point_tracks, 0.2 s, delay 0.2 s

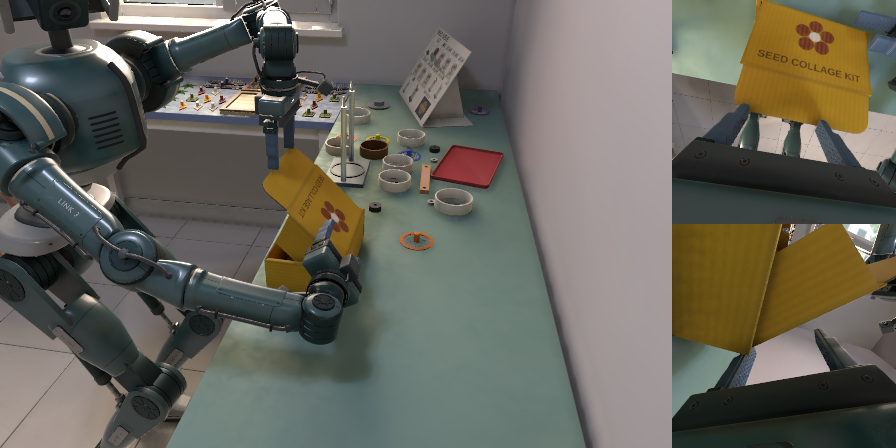R 10 39 993, 16 -50 85, -52 -77 -36, 82. L -107 -141 1058, -2 85 52, -21 50 -84, 94. Base. Camera 1415, 0 -86 -51
0: (329.4, 282.9, 0.892)
1: (354.7, 264.7, 1.012)
2: (326.1, 222.5, 0.975)
10: (278.7, 91.2, 0.996)
11: (271.5, 163.0, 1.010)
12: (288.6, 140.3, 1.106)
base: (0.000, 0.000, 0.000)

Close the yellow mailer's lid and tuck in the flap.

0: (334.5, 269.2, 0.924)
1: (352.8, 256.6, 1.049)
2: (325.4, 215.2, 1.013)
10: (278.6, 91.5, 0.996)
11: (271.6, 163.3, 1.011)
12: (288.7, 140.4, 1.106)
